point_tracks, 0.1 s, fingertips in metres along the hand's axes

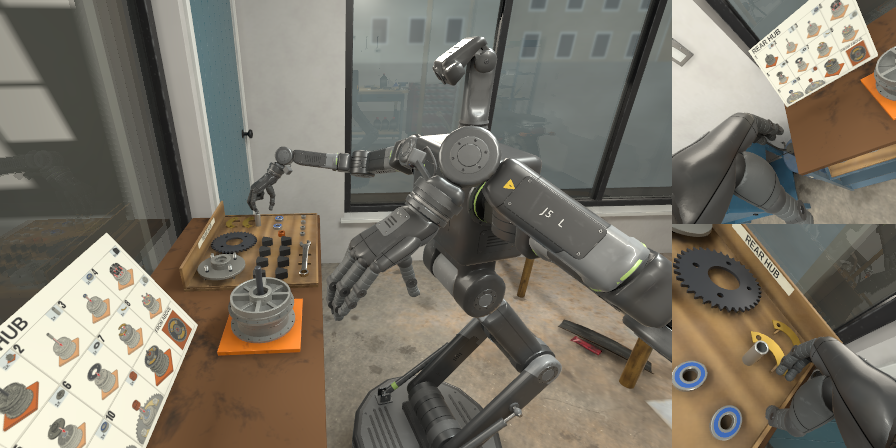R -285 -62 1443, 0 90 43, -92 17 -35, 40, tips 15 19 124, 24 74 126, 6 74 125, -10 40 66, -21 39 60. L 56 101 521, 0 90 43, 97 -10 21, 96, tips 15 12 123, 21 -106 124, 4 -106 125, -13 -107 122, -28 -104 102. Base. Camera 617, 0 -90 -43
0: (259.6, 178.2, 1.391)
1: (270.0, 206.1, 1.453)
2: (254.8, 208.5, 1.432)
3 thumb: (0.015, 0.019, 0.124)
4 index: (0.024, 0.074, 0.126)
5 middle: (0.006, 0.074, 0.125)
6 ring: (-0.010, 0.040, 0.066)
7 little: (-0.021, 0.039, 0.060)
10: (378.3, 217.5, 0.469)
11: (412.1, 288.5, 0.533)
12: (334.5, 300.2, 0.509)
13 thumb: (0.015, 0.012, 0.123)
14 index: (0.021, -0.106, 0.124)
15 middle: (0.004, -0.106, 0.125)
16 ring: (-0.013, -0.107, 0.122)
17 little: (-0.028, -0.104, 0.102)
base: (0.000, 0.000, 0.000)

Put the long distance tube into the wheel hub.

0: (259.2, 175.0, 1.384)
1: (269.6, 203.2, 1.446)
2: (254.4, 205.6, 1.425)
10: (378.3, 217.5, 0.469)
11: (412.1, 288.4, 0.533)
12: (334.5, 300.2, 0.509)
